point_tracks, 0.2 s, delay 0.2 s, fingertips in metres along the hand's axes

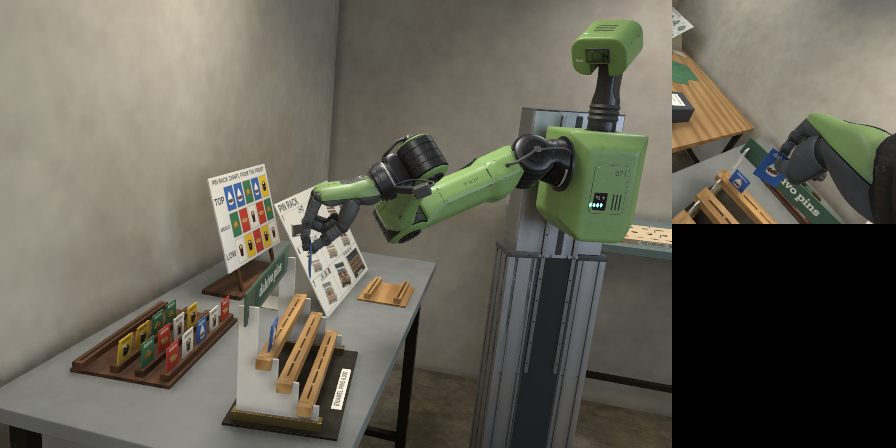R -34 34 958, -41 89 20, -90 -38 -20, 0, tips 21 48 121, 21 60 126, 5 34 76, -9 33 67. Base. Camera 552, 7 -97 -23
0: (345.0, 177.8, 0.933)
1: (319.9, 246.3, 0.960)
2: (308.7, 241.7, 0.956)
3 thumb: (0.021, 0.048, 0.121)
4 index: (0.021, 0.060, 0.126)
5 middle: (0.005, 0.034, 0.076)
6 ring: (-0.009, 0.033, 0.067)
base: (0.000, 0.000, 0.000)

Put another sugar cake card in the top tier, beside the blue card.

0: (320.7, 223.9, 0.971)
1: (296.5, 288.4, 0.998)
2: (285.9, 283.3, 0.997)
3 thumb: (0.022, 0.055, 0.118)
4 index: (0.021, 0.053, 0.123)
5 middle: (0.005, 0.034, 0.077)
6 ring: (-0.010, 0.032, 0.068)
base: (0.000, 0.000, 0.001)
